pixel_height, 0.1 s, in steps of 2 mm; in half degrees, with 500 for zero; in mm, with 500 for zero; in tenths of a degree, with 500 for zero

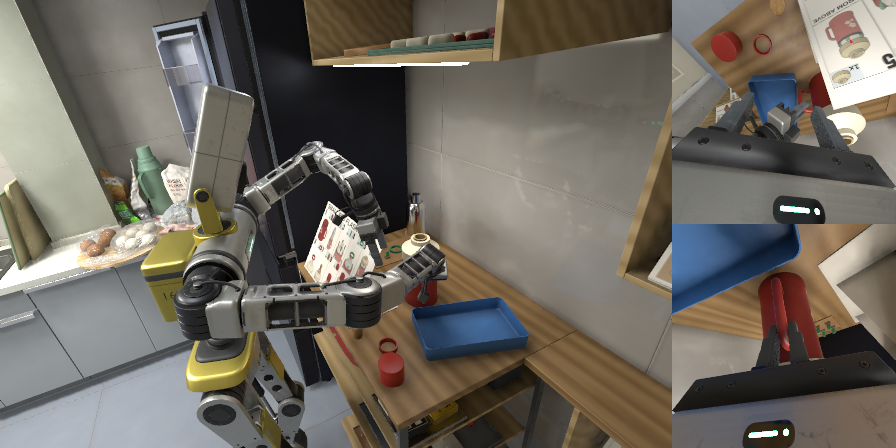R 195 668 863, 6 79 61, -99 0 10, 14. L 64 525 820, 22 97 -7, 26 1 97, 80. Base. Camera 1630, -5 46 89, 99 12 0

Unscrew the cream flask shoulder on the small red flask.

R423279481500500500488 L385233574500495503500 B500500500
